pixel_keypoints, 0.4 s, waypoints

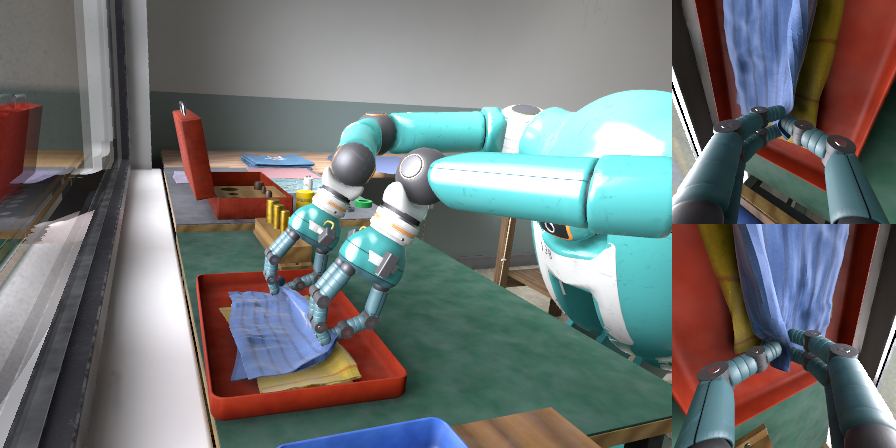R -91 104 850, -51 86 7, -81 -45 -38, 5, tips 0 -12 138, 12 11 147, -12 10 145. L -9 141 660, -51 85 7, 80 45 39, 0, tips 0 6 143, 12 -7 145, -12 -7 145. Base. Camera 349, 6 -97 -25

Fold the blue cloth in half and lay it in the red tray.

R481499500453598502437585498t500491507i500500500m500502501 L540543500t500489495i500511495m500509496
